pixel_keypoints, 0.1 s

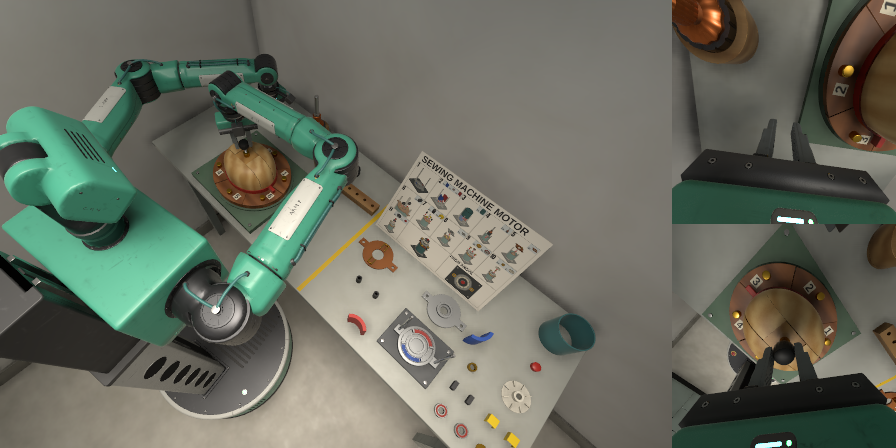R -293 -255 1061, -4 47 88, 96 -21 16, 30. L -229 -385 1234, -5 47 88, -70 61 -36, 22. Base. Camera 1015, 4 -47 -88

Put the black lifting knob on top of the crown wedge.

R399337500404380502410378498 L433303500433347500442339500 B500500500
